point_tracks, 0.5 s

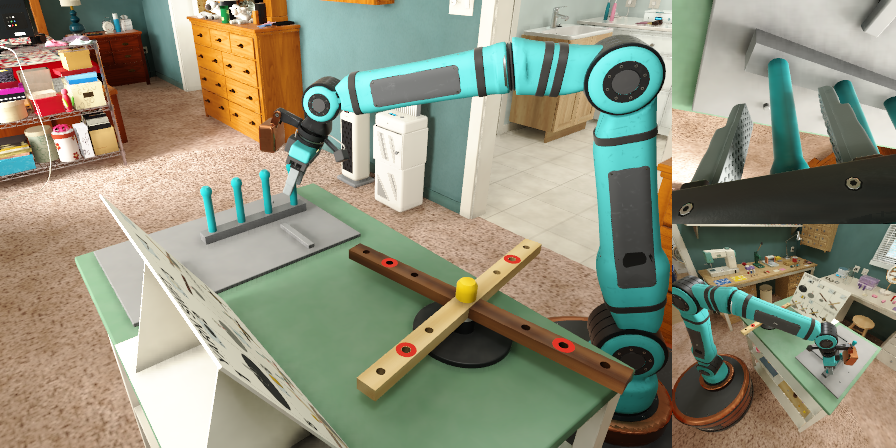R -102 -94 1158, -35 76 55, -28 47 -84, 52. Camera 555, -3 -88 -48
0: (308.6, 140.2, 1.092)
1: (297.4, 177.3, 1.188)
2: (286.6, 189.5, 1.128)

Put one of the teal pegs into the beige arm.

0: (309.0, 140.5, 1.093)
1: (294.0, 181.5, 1.168)
2: (290.5, 185.4, 1.149)
